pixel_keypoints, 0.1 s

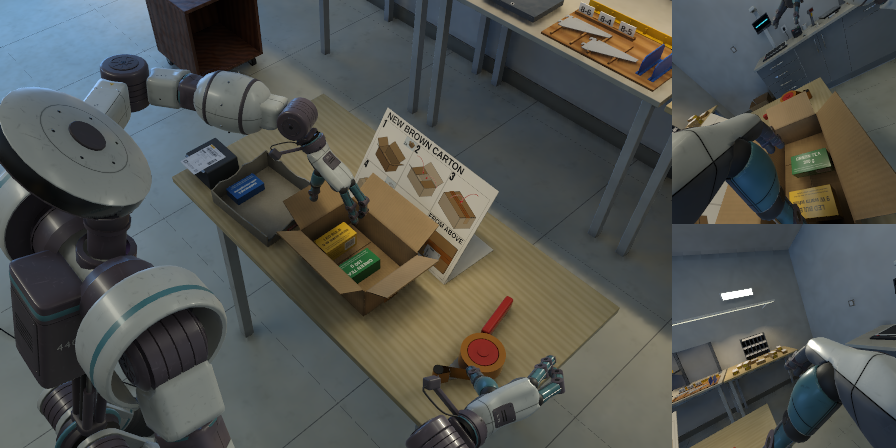R 324 269 1248, 25 -24 94, 95 -14 -28, 119, tips 21 -14 152, 30 130 154, 6 130 155. L -3 -47 1737, 2 65 76, -84 -40 37, 112, tips 21 7 153, 30 -124 155, 6 -126 154. Base. Camera 1483, -1 -66 -75

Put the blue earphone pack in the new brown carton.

R673763500t500500500 L483408513461446509509470516t500501499i500499499m500502500 B500500500
